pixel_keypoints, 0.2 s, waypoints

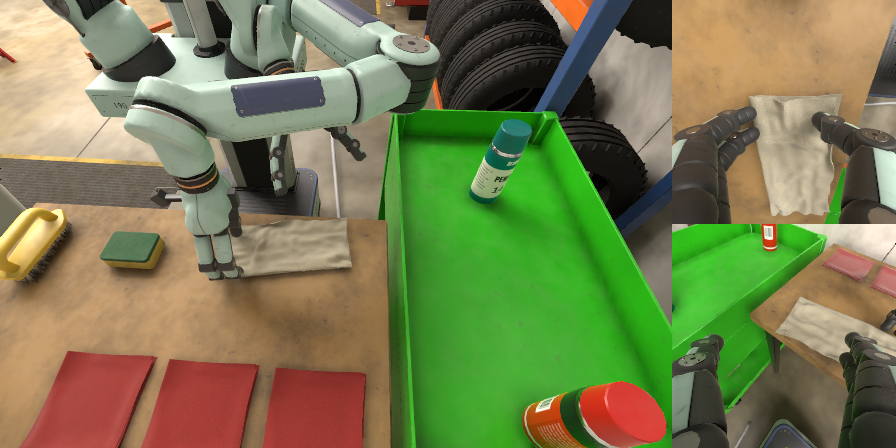R -33 -113 652, 39 91 15, -86 42 -29, 152, tips 0 -92 176, 15 91 178, -15 90 178. L -198 48 612, 2 63 78, -6 -77 63, 71, tips 0 48 177, 15 -45 178, -15 -45 178. Camera 1345, -2 -60 -80

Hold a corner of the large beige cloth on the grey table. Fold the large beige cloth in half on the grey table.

R459331501t500501500i500499500m500500500 L381471469404510472397565475t500499500i500500500m500500500
